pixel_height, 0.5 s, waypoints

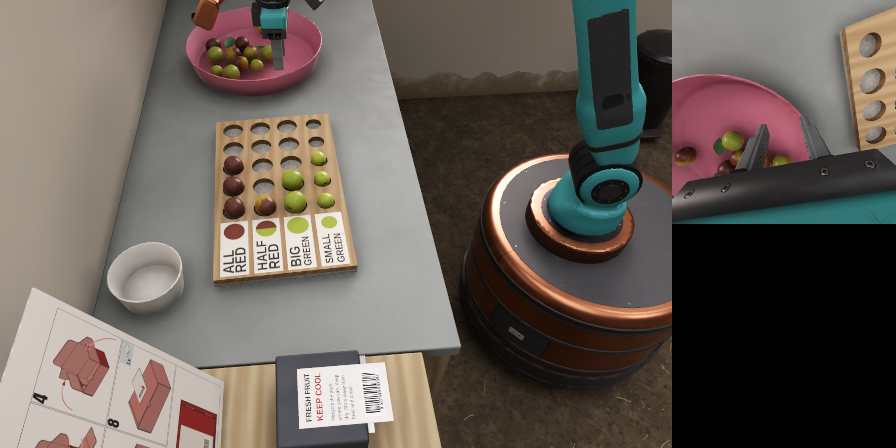R -119 637 995, 0 100 -1, 2 -1 -100, 43. Camera 721, 0 77 64, 100 0 0

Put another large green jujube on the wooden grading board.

R265034072500482500500
